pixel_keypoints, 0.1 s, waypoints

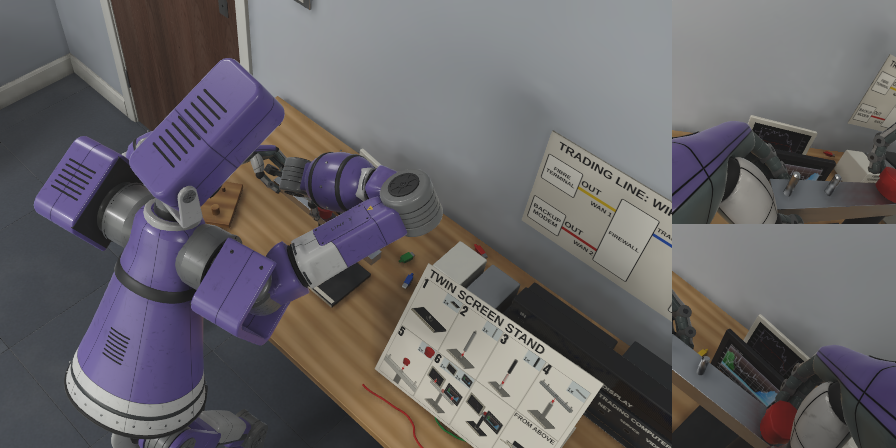R -25 -36 1723, -3 65 76, 66 -56 50, 43, tips 15 18 124, 23 76 125, 6 76 125, -10 40 66. L -128 -99 1816, 56 82 9, -71 53 -47, 28, tips 15 -25 124, 20 -68 125, 5 -68 125, -12 -63 121. Base. Camera 2320, 3 -64 -77

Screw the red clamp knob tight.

R489422500489490498488463501t500500500i501499500m500500500r500500500 L419377500441443502452433498t501491498i501505499m500505498r500499500 B500500500
